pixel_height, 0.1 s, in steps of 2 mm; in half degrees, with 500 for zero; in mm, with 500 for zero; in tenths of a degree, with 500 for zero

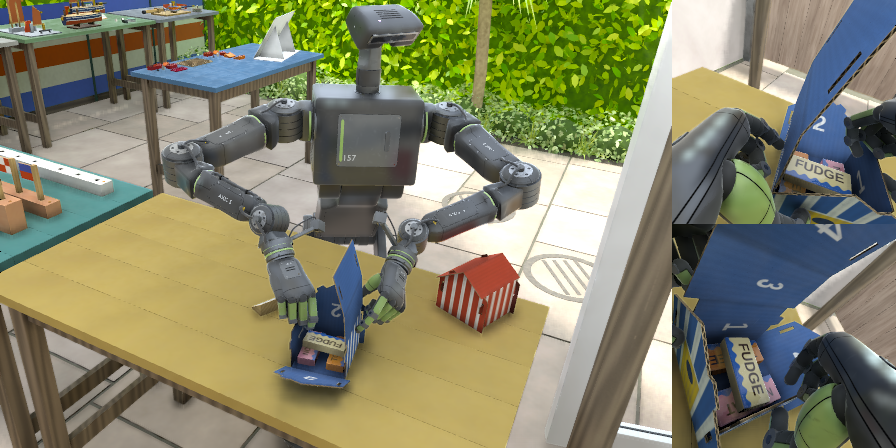R -34 712 933, 7 99 -13, 46 -15 -87, 13, tips 17 27 106, 17 67 108, 6 43 74, -10 40 66, -21 39 60. L 73 701 955, -72 65 -24, -25 8 97, 44, tips 15 -7 120, 15 -90 126, 6 -44 73, -10 -40 65, -21 -40 58. Base. Camera 1578, 2 46 89, 100 -5 0

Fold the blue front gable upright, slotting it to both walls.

R301326429501500500498t501502500i500500500m500500503r500500500l500500500 L353316438500500500499t500500500i500501500m500500500r500500500l500500500 B500500500
